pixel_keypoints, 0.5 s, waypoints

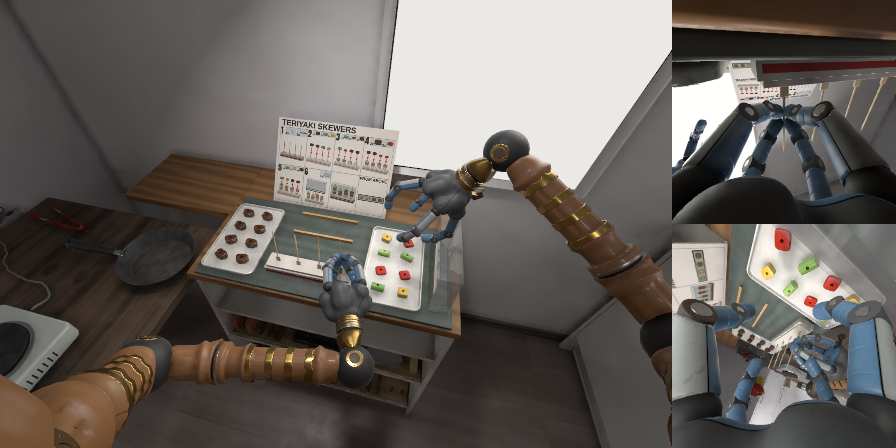R 192 -8 813, -52 49 70, -40 58 -71, 112, tips 0 -66 179, 66 0 179, 0 66 178, -66 0 178. L 12 103 836, -9 -67 74, -69 58 44, 8, tips 0 14 179, 13 0 179, 0 -14 179, -13 0 179. Base. Head 7 45. Camera 759, 0 -71 -71

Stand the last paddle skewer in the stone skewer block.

R607456498578473501565518493t500500500i500500500m500500500r500500500 L508612503501559501506554505t500498499i497501498m499502499r504499498 B500500500
